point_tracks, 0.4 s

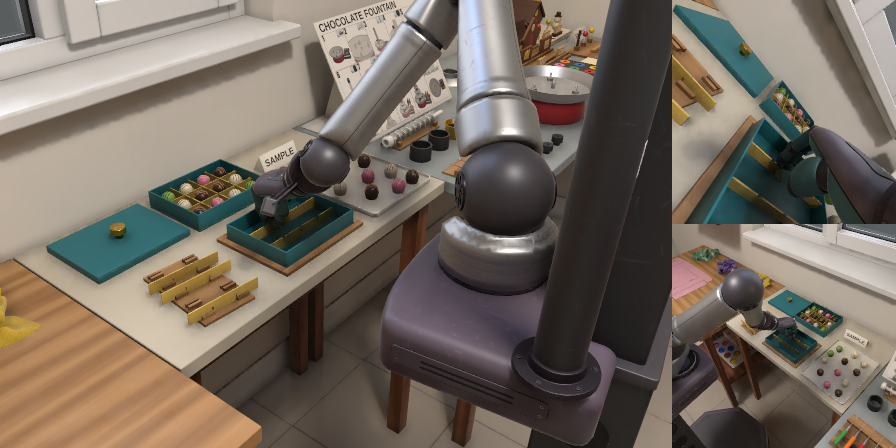R -113 -5 1231, 1 66 75, -77 -48 43, 0, tips 15 43 124, 23 52 125, 6 53 125, -10 38 59, -20 38 54. Camera 1430, 2 -85 -52
0: (268.4, 173.6, 1.141)
1: (277.7, 223.1, 1.227)
2: (269.7, 218.0, 1.235)
3: (0.015, 0.043, 0.124)
4: (0.023, 0.052, 0.125)
5: (0.006, 0.053, 0.125)
6: (-0.010, 0.038, 0.059)
7: (-0.020, 0.038, 0.054)

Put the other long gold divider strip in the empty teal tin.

0: (268.7, 176.6, 1.144)
1: (277.9, 225.8, 1.230)
2: (270.0, 220.6, 1.238)
3: (0.023, 0.083, 0.099)
4: (0.018, 0.029, 0.112)
5: (0.005, 0.034, 0.112)
7: (-0.020, 0.039, 0.054)
